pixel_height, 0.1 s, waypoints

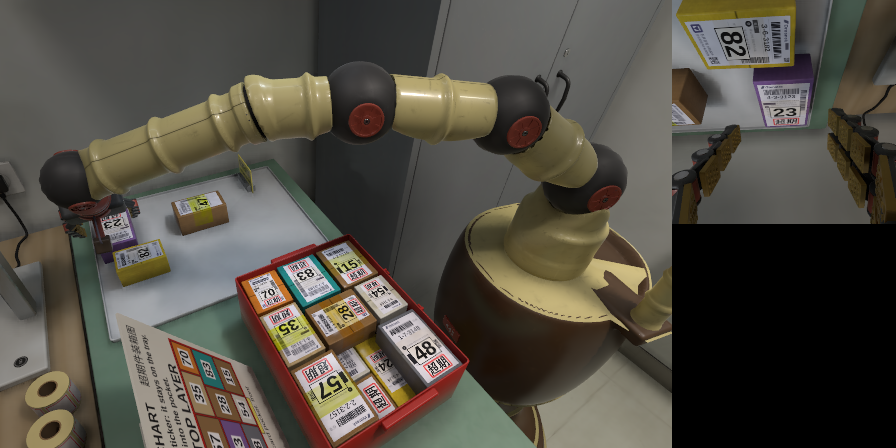R -446 537 623, -34 75 58, -86 0 -50, 88. Base. Camera 672, 3 65 76, 100 -5 0

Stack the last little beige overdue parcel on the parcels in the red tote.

R107225117501500501500 B500500500
